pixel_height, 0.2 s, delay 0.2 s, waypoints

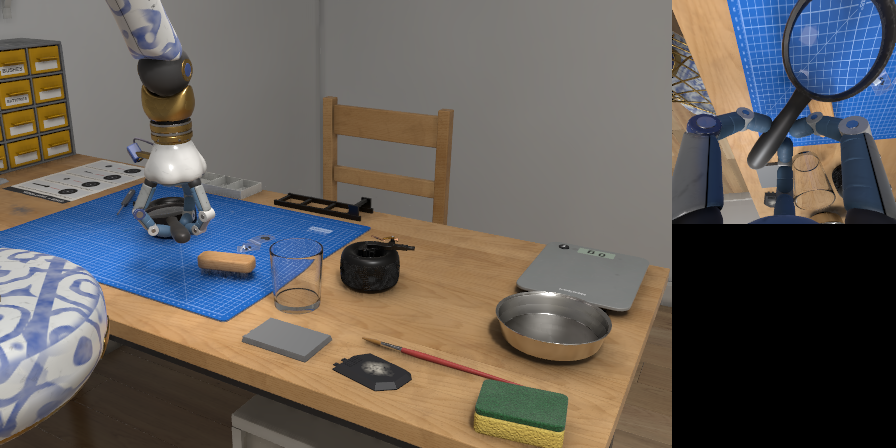R -236 388 1005, 2 100 4, 91 -3 42, 19, tips 0 -23 132, 12 8 130, -13 9 130. Camera 483, 0 35 94, 100 0 0

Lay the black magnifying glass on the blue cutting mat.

R171258049501493500485t500514491i498490495m500491498
